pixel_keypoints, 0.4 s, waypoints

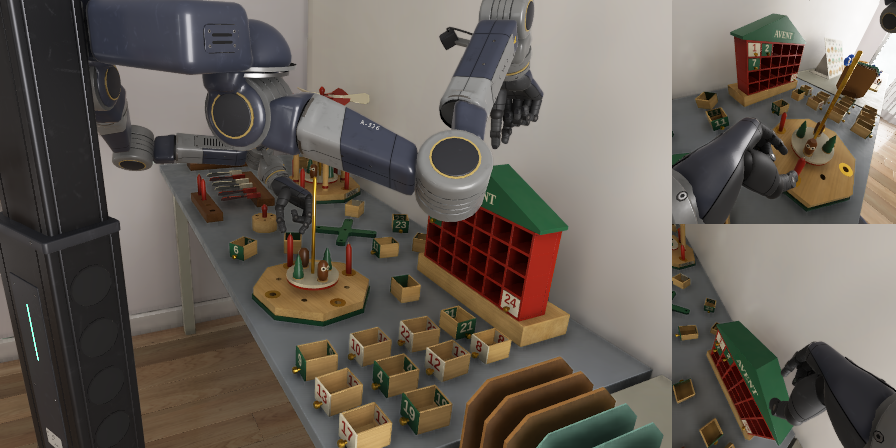R 302 -157 961, -4 93 37, 57 -28 77, 22, tips 15 21 124, 15 73 126, 7 43 74, -10 40 66, -21 39 59. L -100 9 1218, -9 90 -42, -99 -6 8, 16, tips 15 -25 124, 15 -68 125, 6 -44 74, -10 -40 66, -22 -39 60. Base. Camera 568, 4 -93 -37

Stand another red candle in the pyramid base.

R673270500659374498667368502t500500500i501500499m500500500r500500500l500500500 L460417468450492486462492487t500499500i501502500m500500501r500500500l500500500 B500500500
